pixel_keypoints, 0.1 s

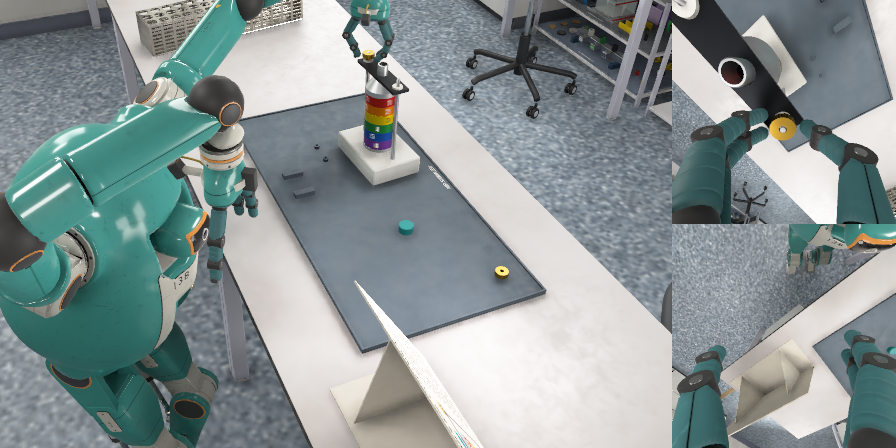R -157 22 1110, -1 76 65, 21 -64 74, 126, tips 0 -75 146, 12 74 147, -12 74 147. L 76 -406 1752, -1 76 65, -97 -16 16, 34, tips 0 26 145, 12 -25 146, -12 -25 147. Base. Camera 1108, 1 -76 -65

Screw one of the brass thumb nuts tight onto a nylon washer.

R388424500 L533173500521243500541246501t500501500i500501500m500500500 B500500500
